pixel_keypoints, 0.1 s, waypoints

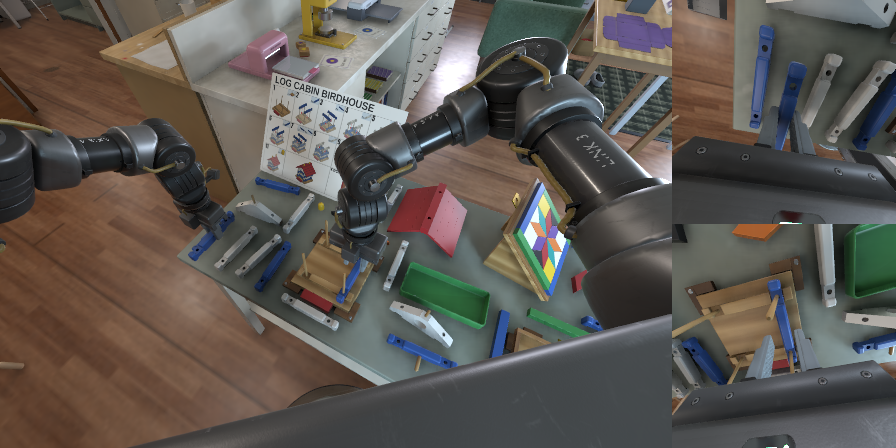R 45 90 676, 0 59 81, 88 39 -28, 30. L -317 22 758, 0 58 81, 88 39 -28, 17. Base. Head -12 54. Camera 691, 0 -59 -81

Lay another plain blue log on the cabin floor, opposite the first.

R533473414518519427539533426 L381454442401506450392499448 B500500499 E501500
